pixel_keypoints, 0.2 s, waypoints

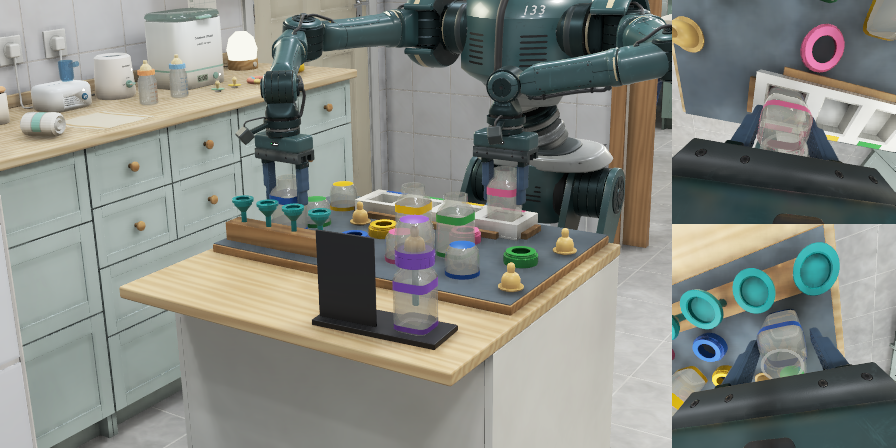R -93 -52 1897, 4 96 29, -76 -16 63, 70. L 315 -53 1862, 3 95 30, -81 -15 57, 55. Base. Camera 1401, -4 -95 -30

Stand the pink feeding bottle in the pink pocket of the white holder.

R447374502468471502433462502 L667364500645454503688463498 B499500500
